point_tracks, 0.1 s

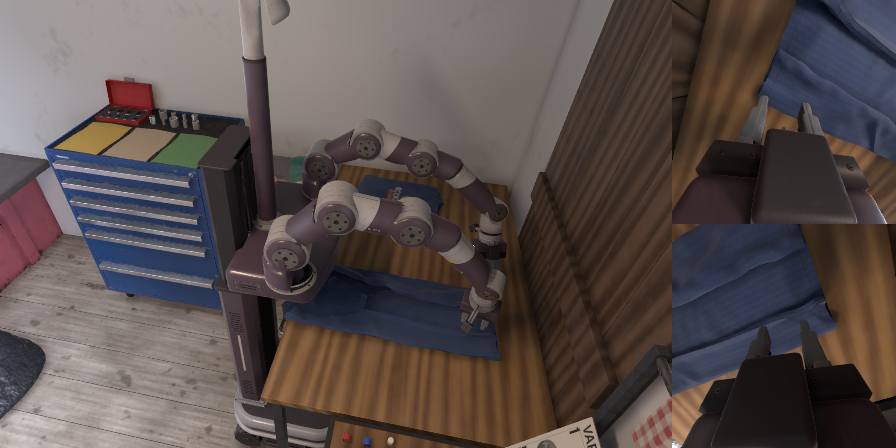R 392 273 1210, 10 57 81, 90 31 -32, 43. L 469 165 1350, -1 93 36, -100 2 -8, 45. Base. Camera 1865, 3 -77 -64
0: (481.0, 301.2, 1.112)
1: (462.2, 315.0, 1.220)
2: (484.4, 323.4, 1.200)
10: (488.5, 240.5, 1.307)
11: (473.1, 275.6, 1.347)
12: (493.0, 275.0, 1.352)
base: (0.000, 0.000, 0.000)

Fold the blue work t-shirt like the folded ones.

0: (491.5, 307.4, 1.109)
1: (471.2, 322.1, 1.215)
2: (493.7, 330.7, 1.195)
10: (490.7, 244.3, 1.304)
11: (474.6, 278.3, 1.351)
12: (494.5, 277.7, 1.356)
